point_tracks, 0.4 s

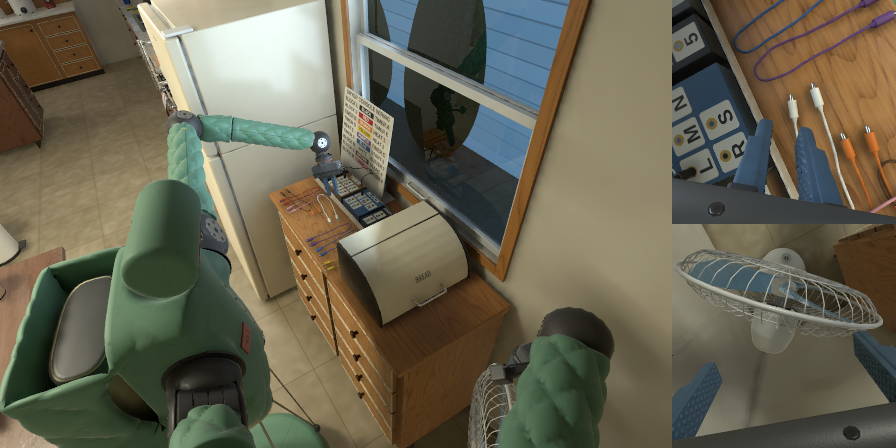R 336 307 674, 9 73 68, -29 -63 72, 110. L -13 -131 1640, 25 92 31, -93 14 33, 20. Base. Camera 1142, -9 -73 -68
0: (554.3, 371.0, 0.592)
1: (561.0, 444.4, 0.628)
2: (510.8, 370.1, 0.721)
10: (324.4, 163.0, 1.603)
11: (327.2, 192.0, 1.647)
12: (336.4, 190.3, 1.633)
base: (0.000, 0.000, 0.000)

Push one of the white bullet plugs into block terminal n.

0: (554.4, 371.0, 0.592)
1: (561.0, 444.4, 0.628)
2: (510.8, 370.1, 0.721)
10: (326.4, 169.9, 1.644)
11: (327.7, 199.4, 1.664)
12: (337.2, 197.4, 1.661)
